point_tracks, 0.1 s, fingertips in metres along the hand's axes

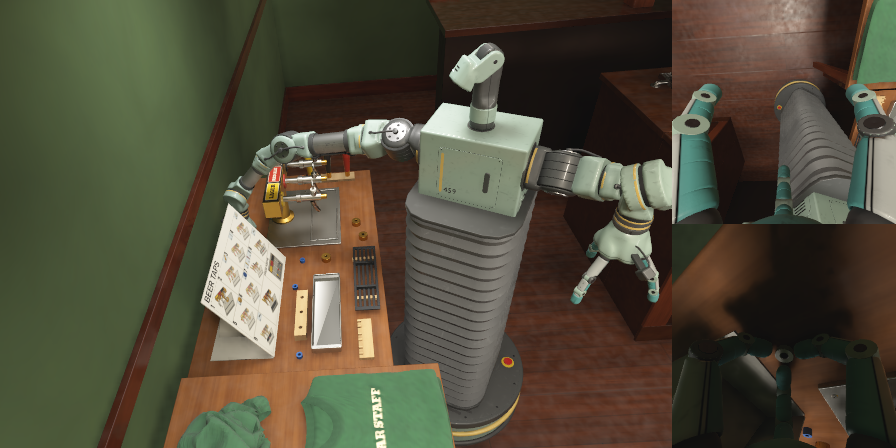R -325 108 1771, 8 87 48, 86 -30 41, 28, tips 0 -23 133, 18 10 131, -19 11 133. L 543 114 962, 8 76 65, -88 36 -31, 142, tips 0 82 147, 71 -41 147, -71 -41 147. Base. Camera 1204, -8 -76 -65
0: (241.5, 223.9, 1.713)
1: (240.9, 254.4, 1.761)
2: (253.1, 250.2, 1.781)
3 thumb: (0.000, -0.023, 0.133)
4 index: (0.018, 0.010, 0.131)
5 middle: (-0.019, 0.011, 0.133)
10: (623.9, 235.8, 0.884)
11: (576.1, 296.4, 0.937)
12: (633.3, 264.5, 0.987)
13 thumb: (0.000, 0.082, 0.147)
14 index: (0.071, -0.041, 0.147)
15 middle: (-0.071, -0.041, 0.147)
base: (0.000, 0.000, 0.000)

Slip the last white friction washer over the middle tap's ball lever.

0: (241.6, 224.5, 1.714)
1: (242.2, 254.5, 1.763)
2: (252.1, 251.1, 1.779)
3 thumb: (0.000, -0.017, 0.133)
4 index: (0.015, 0.009, 0.133)
5 middle: (-0.014, 0.009, 0.133)
10: (623.4, 235.9, 0.884)
11: (575.7, 296.5, 0.937)
12: (633.0, 264.4, 0.986)
